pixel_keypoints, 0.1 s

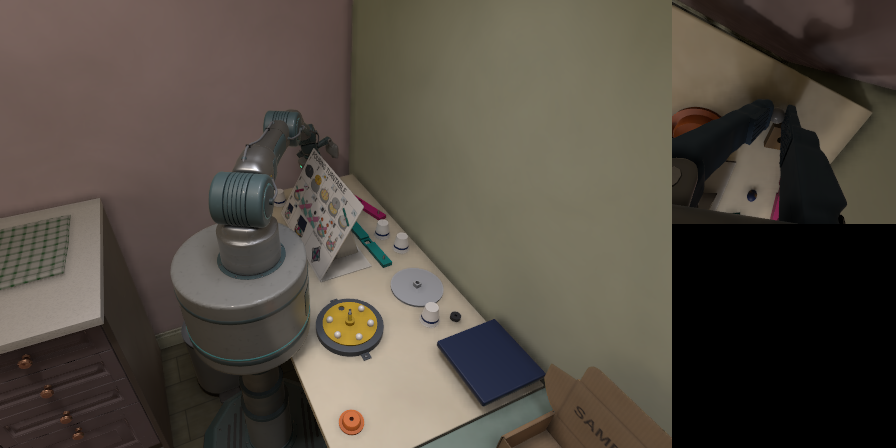R -68 -182 1865, 21 68 70, 81 -52 26, 15. Base. Camera 1022, 0 -79 -61

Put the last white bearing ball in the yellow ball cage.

R477390482481425484485421483 B500500500
